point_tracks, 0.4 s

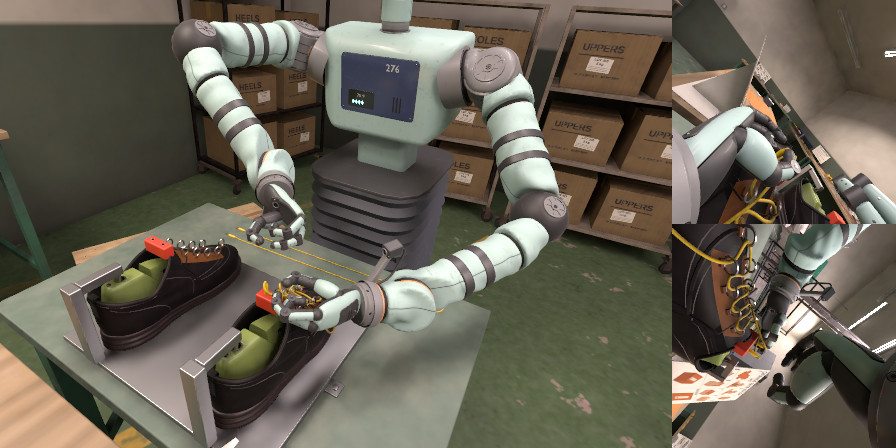R -101 30 527, -42 55 -73, 91 18 -38, 6, tips 15 26 91, 15 52 92, 6 36 63. L -78 83 491, -92 -38 10, 28 -46 84, 6, tips 15 -26 90, 15 -53 92, 5 -37 62. Base. Camera 491, 6 -86 -50
0: (303.5, 200.9, 0.614)
1: (255.2, 242.3, 0.532)
2: (270.4, 246.1, 0.522)
3: (0.015, 0.026, 0.091)
4: (0.015, 0.052, 0.092)
5: (0.006, 0.036, 0.063)
10: (360.1, 323.4, 0.479)
11: (279.0, 280.5, 0.502)
12: (270.7, 292.7, 0.480)
13: (0.015, -0.026, 0.090)
14: (0.015, -0.053, 0.092)
15: (0.005, -0.037, 0.062)
base: (0.000, 0.000, 0.000)

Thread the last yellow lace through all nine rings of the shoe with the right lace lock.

0: (314.8, 188.7, 0.645)
1: (270.8, 226.0, 0.563)
2: (285.5, 229.3, 0.553)
3: (0.015, 0.026, 0.090)
4: (0.015, 0.053, 0.091)
10: (361.1, 321.3, 0.477)
11: (279.5, 278.5, 0.500)
12: (271.4, 290.4, 0.478)
14: (0.014, -0.053, 0.092)
